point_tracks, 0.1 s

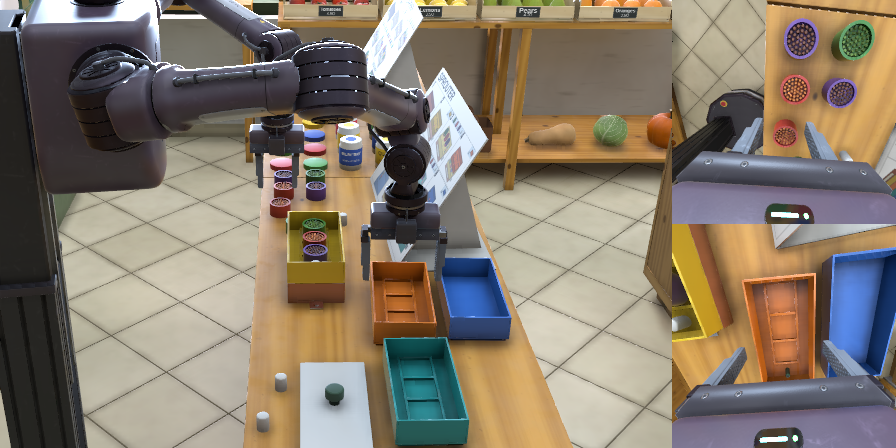R 111 81 1516, -1 89 45, 100 1 0, 110. L -123 -90 1893, -2 89 45, 100 0 5, 60. Base. Camera 840, 2 -89 -45
0: (404.0, 206.8, 1.462)
1: (362.3, 270.5, 1.516)
2: (439.2, 271.3, 1.517)
10: (275.8, 126.8, 1.839)
11: (295.4, 180.4, 1.895)
12: (257.4, 180.4, 1.891)
base: (0.000, 0.000, 0.000)

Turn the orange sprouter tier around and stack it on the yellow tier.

0: (404.1, 207.6, 1.461)
1: (362.4, 271.3, 1.515)
2: (439.4, 272.1, 1.515)
10: (275.8, 127.1, 1.837)
11: (295.5, 180.7, 1.893)
12: (257.4, 180.7, 1.890)
